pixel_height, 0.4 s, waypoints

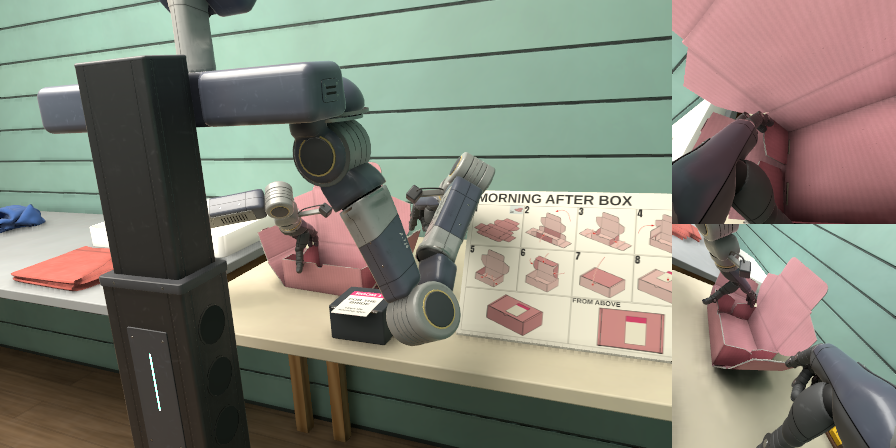R 163 369 1228, -10 95 29, -32 -31 90, 75, tips 15 -13 123, 18 104 125, 5 51 102, -10 38 85, -19 37 71. L -114 470 1449, 2 99 10, -20 10 -97, 96, tips 15 36 106, 21 -130 107, 4 -130 108, -12 -131 104, -31 -125 84. Base. Camera 532, -2 25 97, 100 8 0

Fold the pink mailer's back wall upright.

R424237163500500500521t500500500i503501499m500556523r497567537l491564534 L306264052494499502500t500499501i500500500m501514507r500500500l500500500 B500500500
